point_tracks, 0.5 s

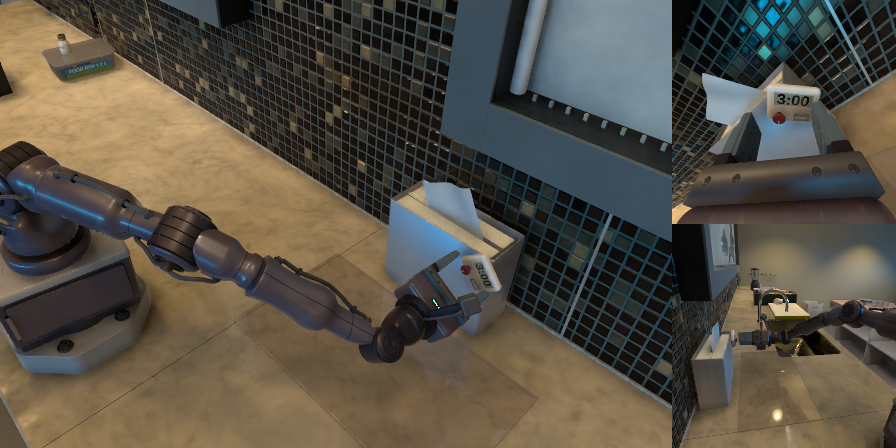R 195 86 853, 73 -44 53, 57 81 -10, 64. Camera 772, 0 -77 -64
0: (410.0, 319.8, 0.790)
1: (444.7, 256.3, 0.857)
2: (476.8, 300.9, 0.848)

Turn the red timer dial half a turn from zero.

0: (412.4, 324.2, 0.786)
1: (442.6, 277.0, 0.881)
2: (486.6, 289.2, 0.816)
